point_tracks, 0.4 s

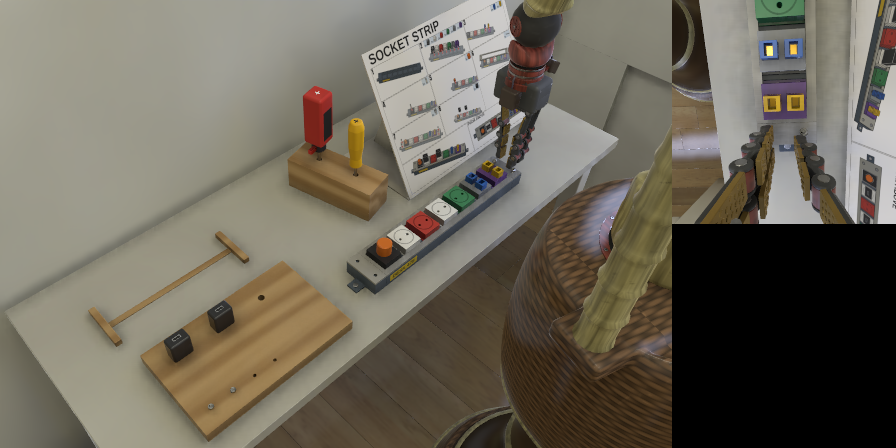R 347 -144 1268, 3 71 70, -68 -50 54, 22. Base. Camera 879, 0 -69 -72
0: (518.6, 100.3, 1.184)
1: (516.7, 155.7, 1.257)
2: (499.4, 146.5, 1.279)
base: (0.000, 0.000, 0.000)

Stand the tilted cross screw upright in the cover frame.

0: (509.3, 95.6, 1.192)
1: (505.6, 150.1, 1.269)
2: (488.8, 140.3, 1.290)
